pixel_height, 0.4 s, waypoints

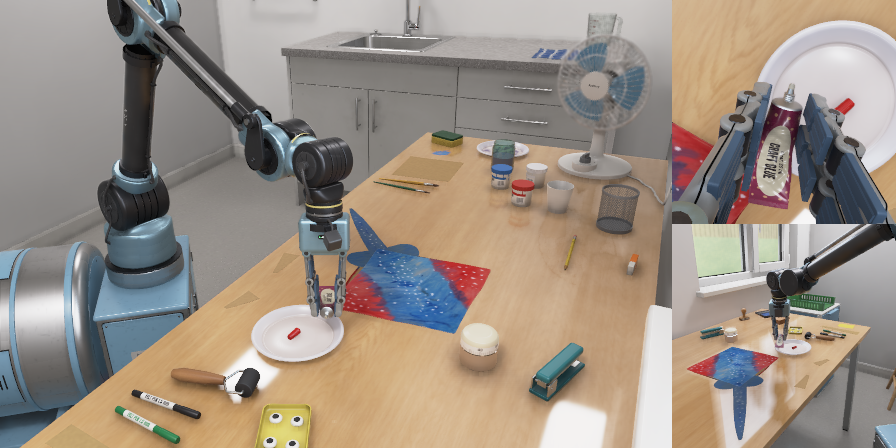R -36 577 881, -1 99 -15, -100 0 5, 28. Camera 651, -1 43 90, 100 3 0

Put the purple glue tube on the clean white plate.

R310326044504500500499
